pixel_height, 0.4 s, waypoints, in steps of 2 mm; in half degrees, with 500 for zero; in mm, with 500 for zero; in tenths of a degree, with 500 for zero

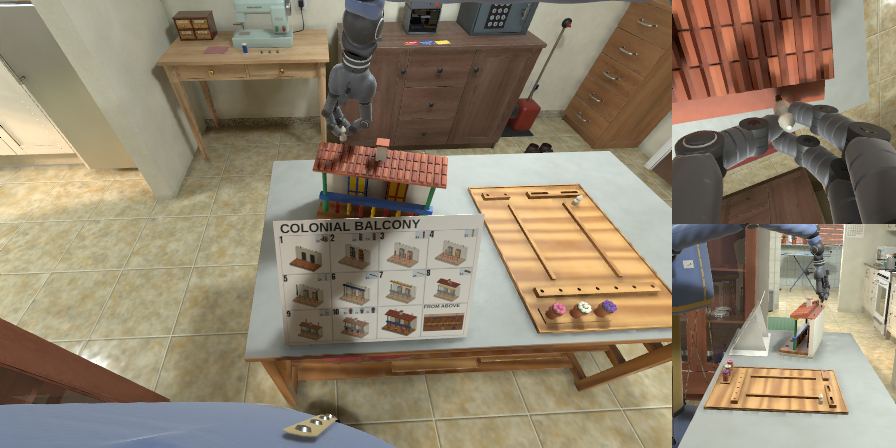R 23 437 715, -11 98 19, -92 -17 35, 0, tips 0 -12 175, 15 13 178, -15 0 173. Base. Camera 1481, 0 76 65, 100 0 0

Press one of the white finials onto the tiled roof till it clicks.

R344128521500500501500t500515493i500477489m500495497
